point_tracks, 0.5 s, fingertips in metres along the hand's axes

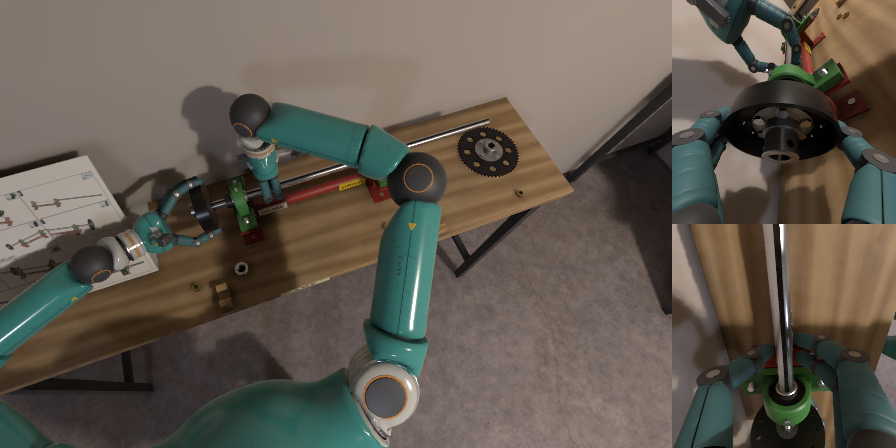R -152 -85 839, -3 42 91, 34 86 -39, 22, tips 0 -20 145, 12 19 146, -12 19 146. L -291 -35 817, 71 -47 53, 23 86 45, 106, tips 0 60 146, 12 -62 148, -12 -63 148. Base. Camera 841, 1 -42 -91
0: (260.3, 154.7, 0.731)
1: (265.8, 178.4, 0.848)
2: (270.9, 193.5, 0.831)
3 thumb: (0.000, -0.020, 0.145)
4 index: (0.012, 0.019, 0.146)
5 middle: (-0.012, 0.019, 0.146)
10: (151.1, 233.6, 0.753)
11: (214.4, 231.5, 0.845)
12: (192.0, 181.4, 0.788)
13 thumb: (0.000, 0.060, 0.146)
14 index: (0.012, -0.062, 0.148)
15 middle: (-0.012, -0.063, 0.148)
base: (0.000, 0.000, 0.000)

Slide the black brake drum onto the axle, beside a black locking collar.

0: (257.1, 143.3, 0.698)
1: (261.2, 163.6, 0.821)
2: (270.6, 191.5, 0.792)
3 thumb: (0.000, -0.037, 0.145)
4 index: (0.012, 0.036, 0.146)
5 middle: (-0.012, 0.036, 0.146)
10: (151.8, 233.5, 0.753)
11: (213.9, 228.6, 0.841)
12: (194.1, 184.4, 0.791)
13 thumb: (0.000, 0.024, 0.144)
14 index: (0.012, -0.037, 0.151)
15 middle: (-0.012, -0.038, 0.150)
